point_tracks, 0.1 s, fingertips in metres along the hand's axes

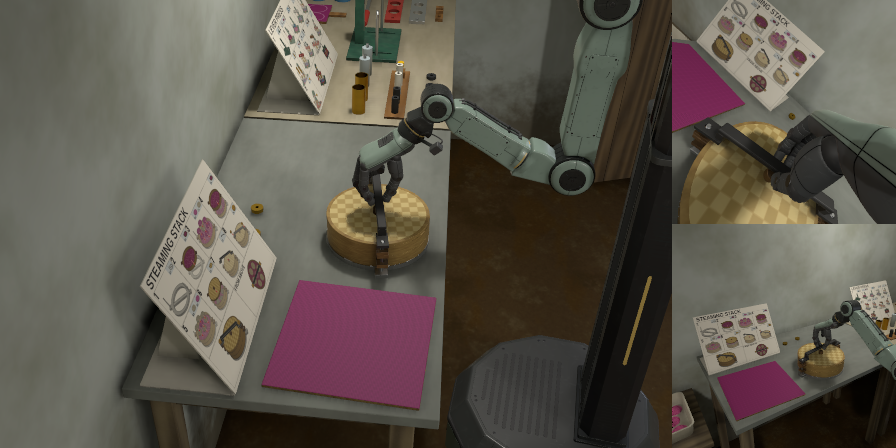R 98 -65 1912, -1 81 59, -100 2 -5, 16, tips 20 37 148, 31 72 150, 8 72 149, -13 52 68. Base. Camera 1214, 0 -80 -60
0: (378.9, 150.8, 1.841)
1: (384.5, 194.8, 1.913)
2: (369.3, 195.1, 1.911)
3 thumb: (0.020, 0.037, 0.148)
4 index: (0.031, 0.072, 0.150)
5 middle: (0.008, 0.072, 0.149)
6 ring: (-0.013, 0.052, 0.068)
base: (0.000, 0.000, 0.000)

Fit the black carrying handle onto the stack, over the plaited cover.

0: (378.4, 151.5, 1.842)
1: (380.9, 195.5, 1.914)
2: (371.9, 195.7, 1.913)
3 thumb: (0.020, 0.047, 0.146)
4 index: (0.030, 0.069, 0.149)
5 middle: (0.008, 0.067, 0.148)
